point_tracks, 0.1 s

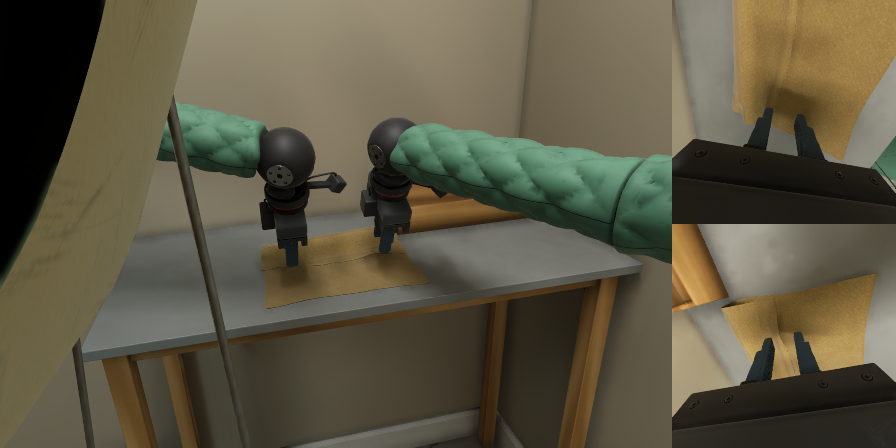R 86 27 857, -3 69 72, 19 71 -68, 28. L -80 48 823, -3 69 72, 19 71 -68, 31. Base. Camera 400, -5 -93 -37
0: (388.8, 189.0, 0.771)
1: (378.1, 228.1, 0.873)
2: (384.8, 247.3, 0.840)
10: (286.8, 201.2, 0.736)
11: (291.6, 261.4, 0.805)
12: (288.1, 239.7, 0.840)
base: (0.000, 0.000, 0.000)

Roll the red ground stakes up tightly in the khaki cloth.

0: (391.5, 184.2, 0.755)
1: (383.0, 234.2, 0.845)
2: (391.8, 252.7, 0.800)
10: (287.3, 195.9, 0.724)
11: (294.1, 266.4, 0.770)
12: (290.3, 246.2, 0.815)
